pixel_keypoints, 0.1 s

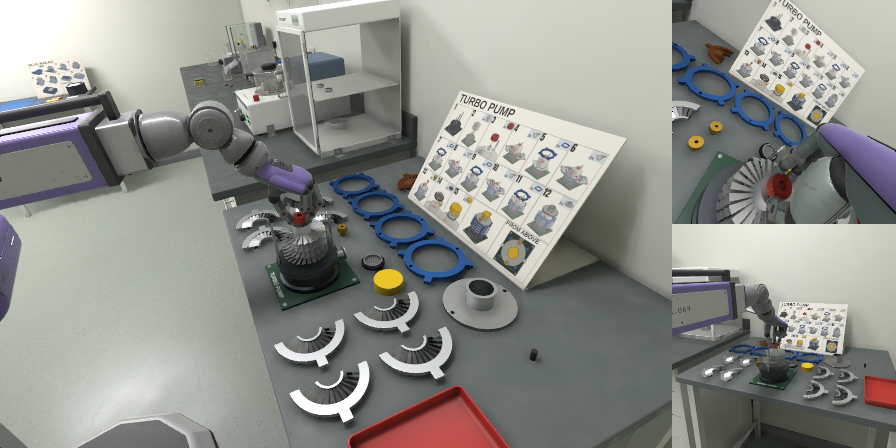R -71 -16 712, 9 83 55, 99 -16 7, 19, tips 14 30 121, 24 64 123, 6 64 122, -8 29 71, -16 30 62. Base. Camera 516, -11 -84 -54

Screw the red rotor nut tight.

R453401501458486507468487491t504515495i498490498m500494498r500499496l500500497 B500500500
